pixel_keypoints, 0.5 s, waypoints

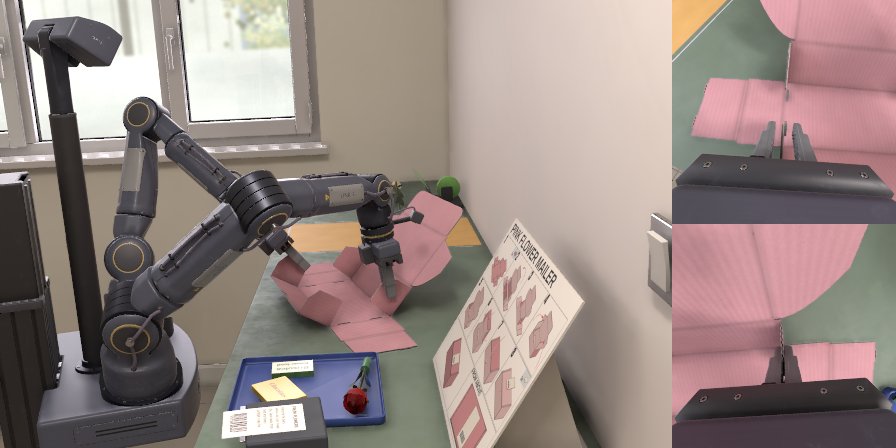R 114 141 1622, 20 94 29, 29 22 -93, 2. L -80 93 1842, 64 68 36, 29 22 -93, 24. Base. Camera 602, -5 -97 -25

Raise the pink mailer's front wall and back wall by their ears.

R532525497549598497551602501 L415532498459572498454565498 B500500500
